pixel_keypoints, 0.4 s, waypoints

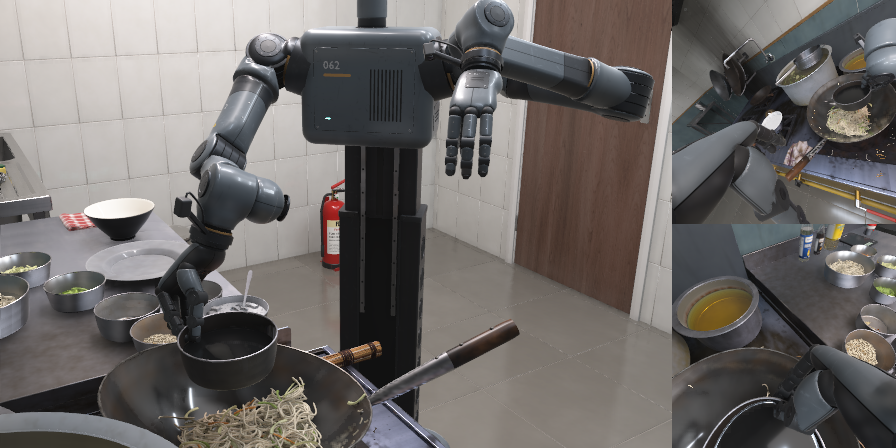R -218 162 984, 20 93 -32, -79 34 51, 0, tips 15 34 123, 23 46 123, 6 51 126, -13 48 121. L 195 -101 1042, 1 95 32, 26 -31 91, 96, tips 17 13 122, 29 -106 123, 6 -107 125, -18 -107 121. Camera 636, -1 -95 -32

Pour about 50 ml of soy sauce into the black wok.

R341547501355660500346665500t507533484i498482490m500487493r500496498 L629283501
